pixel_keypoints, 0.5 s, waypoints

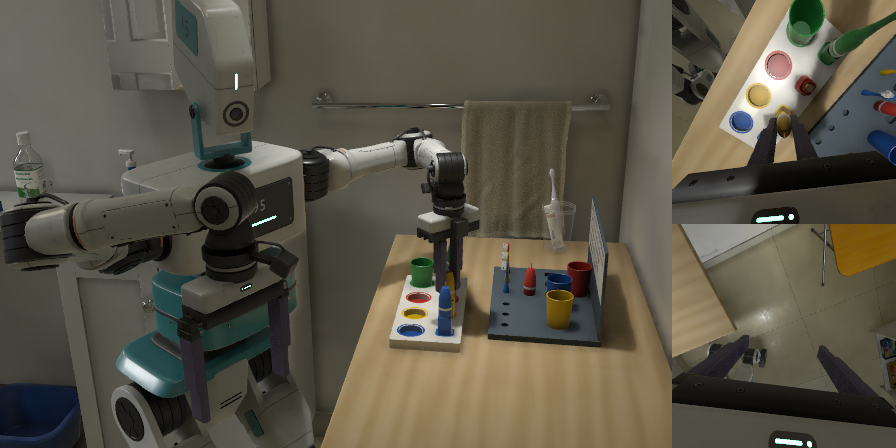R -123 215 1057, 4 94 35, -67 28 -69, 128. L 236 129 1701, 4 93 35, 84 -22 49, 26. Base. Camera 816, -4 -94 -35

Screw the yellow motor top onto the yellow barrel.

R399620499 L611511500614588494606591505 B500500500
